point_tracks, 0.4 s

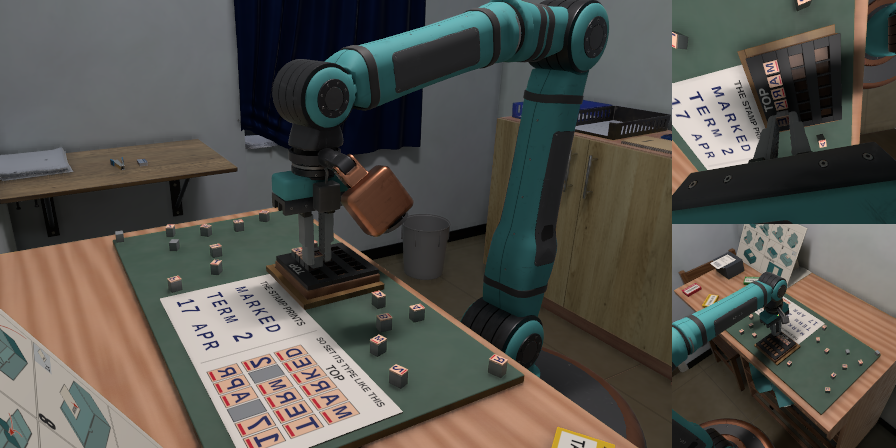R -28 42 820, 1 93 36, 89 -17 43, 15. Camera 404, 0 -93 -36
0: (314.1, 170.9, 0.777)
1: (304.4, 254.6, 0.813)
2: (326.7, 249.8, 0.828)

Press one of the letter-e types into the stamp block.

0: (314.8, 186.5, 0.785)
1: (310.0, 267.6, 0.824)
2: (322.7, 264.7, 0.833)
